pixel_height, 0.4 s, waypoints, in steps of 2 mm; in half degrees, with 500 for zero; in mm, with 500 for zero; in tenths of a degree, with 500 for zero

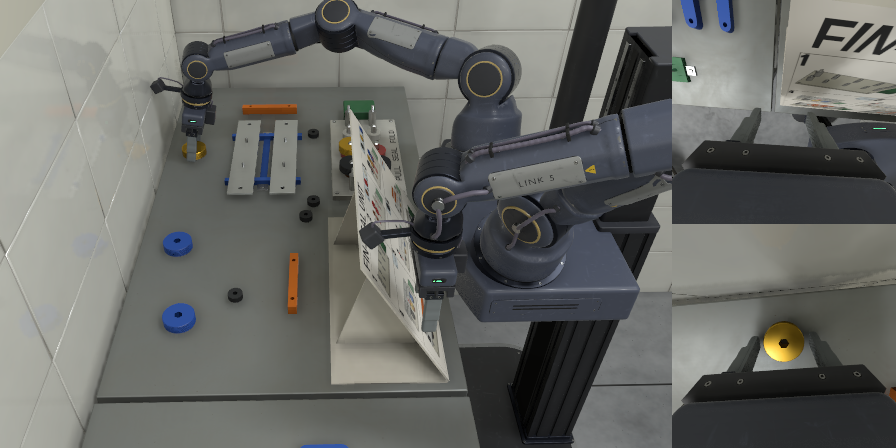R -333 880 1303, -18 98 0, -2 0 100, 71. L 134 716 653, 0 100 0, -3 0 100, 65. Base. Camera 1759, 0 65 76, 100 0 0

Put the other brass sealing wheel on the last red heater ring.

R193146439500500499460 L425303522 B500500500
